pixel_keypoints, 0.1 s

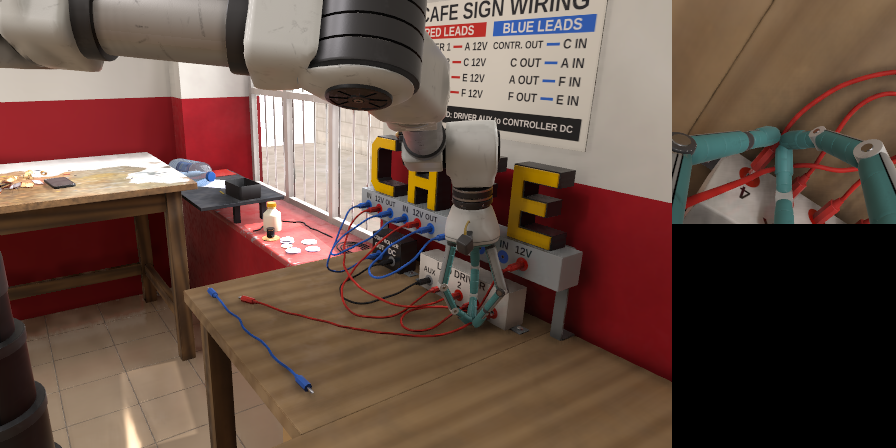R 225 157 865, 8 93 36, -63 -23 74, 0, tips 0 -10 199, 1 2 199, -6 4 198. Base. Camera 433, 0 -95 -30

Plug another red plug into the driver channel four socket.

R635541502643642498627631509t500517494i479487489m517490492 B500500500
